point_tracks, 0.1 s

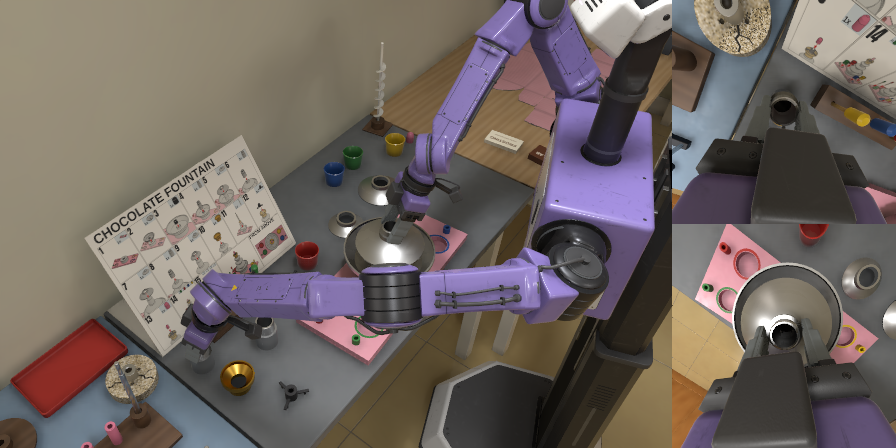R 120 11 1332, -33 71 62, -17 -70 70, 49. L -276 247 1243, -32 58 75, 35 -66 67, 37. Base. Camera 1116, 0 -71 -71
0: (413.7, 186.5, 1.257)
1: (394.4, 239.4, 1.308)
2: (387.1, 216.9, 1.356)
10: (207.7, 317.9, 1.154)
11: (204.7, 334.9, 1.262)
12: (190.5, 357.1, 1.224)
base: (0.000, 0.000, 0.000)

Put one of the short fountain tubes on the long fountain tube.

0: (413.4, 186.7, 1.258)
1: (393.7, 237.9, 1.312)
2: (387.4, 218.6, 1.354)
10: (207.7, 315.7, 1.150)
11: (200.2, 339.9, 1.246)
12: (195.2, 347.8, 1.233)
base: (0.000, 0.000, 0.001)
